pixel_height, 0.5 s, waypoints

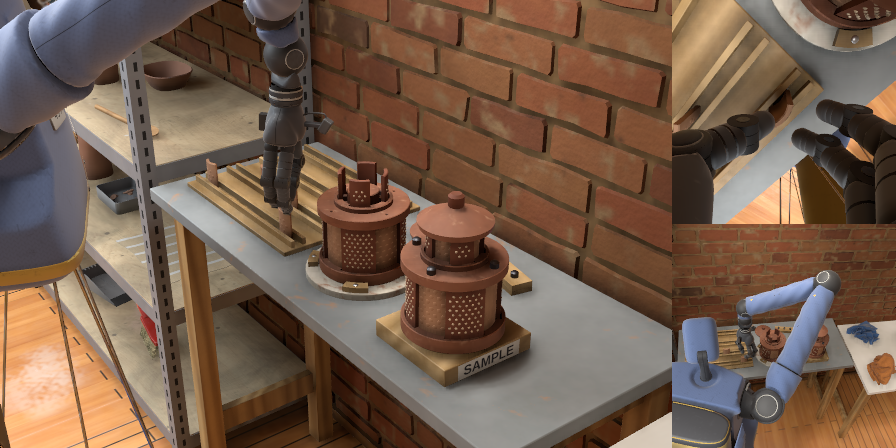R -114 727 1570, -5 100 -4, -28 -5 -96, 26, tips 0 -20 176, 15 38 178, -15 18 178. Base. Camera 826, -1 45 89, 100 3 0

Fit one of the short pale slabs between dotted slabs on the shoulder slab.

R286211062500502500499t500500500i500500500m500500500 B500500500
